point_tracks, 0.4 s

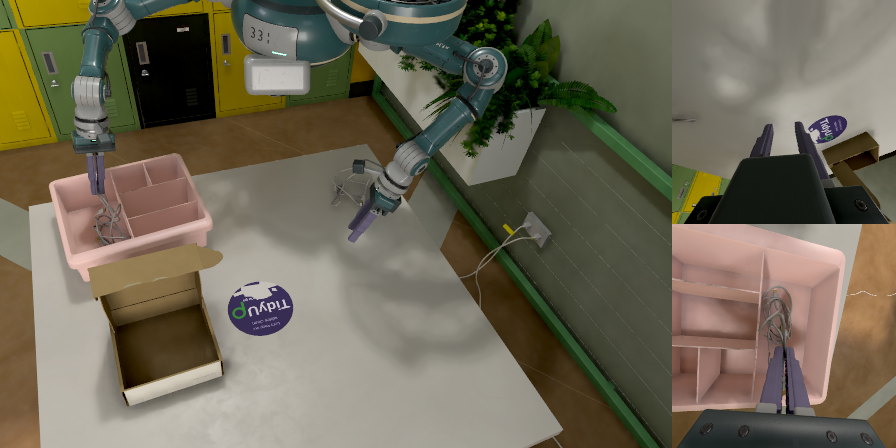R -546 -81 1217, -15 85 51, -84 16 -52, 4. L 41 16 1218, -50 66 56, -3 63 -77, 31. Camera 1762, 10 -68 -72
0: (92.5, 139.0, 1.156)
1: (102.1, 186.9, 1.223)
2: (91.0, 188.2, 1.211)
10: (381.5, 193.9, 1.151)
11: (352.7, 237.3, 1.199)
12: (352.9, 223.0, 1.238)

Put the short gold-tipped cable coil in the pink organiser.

0: (82.6, 155.8, 1.172)
1: (92.9, 202.3, 1.239)
2: (80.9, 203.8, 1.226)
10: (381.6, 194.0, 1.151)
11: (352.7, 237.3, 1.198)
12: (352.9, 223.0, 1.238)
